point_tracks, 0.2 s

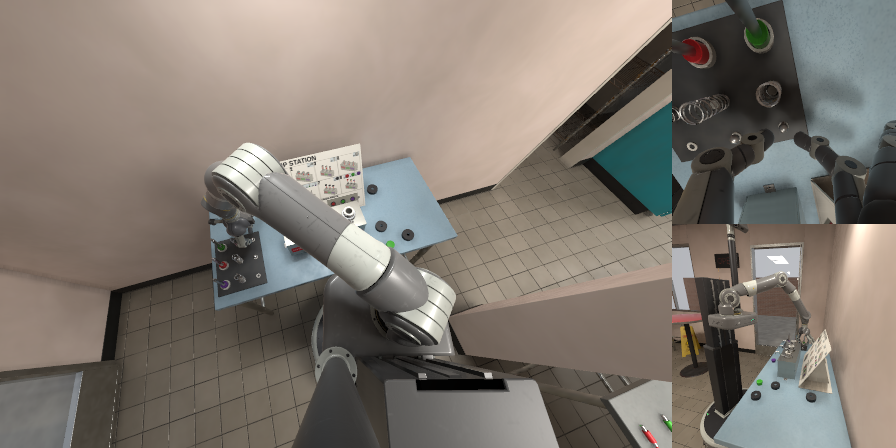R -378 49 973, 0 45 89, -1 -89 45, 25, tips 0 -25 176, 30 125 157, 0 23 178, -30 124 157. Base. Head 0 63. Camera 944, 0 -45 -89
0: (237.1, 221.7, 0.866)
1: (247.1, 239.1, 0.963)
2: (248.7, 229.5, 0.984)
3: (0.000, -0.025, 0.176)
4: (0.030, 0.125, 0.157)
5: (0.000, 0.023, 0.178)
6: (-0.030, 0.124, 0.157)
base: (0.000, 0.000, 0.000)
head: (-0.008, 1.102)

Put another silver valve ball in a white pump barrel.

0: (238.0, 222.5, 0.872)
1: (247.8, 239.7, 0.969)
2: (249.4, 230.1, 0.990)
3: (0.000, -0.025, 0.175)
6: (-0.030, 0.124, 0.158)
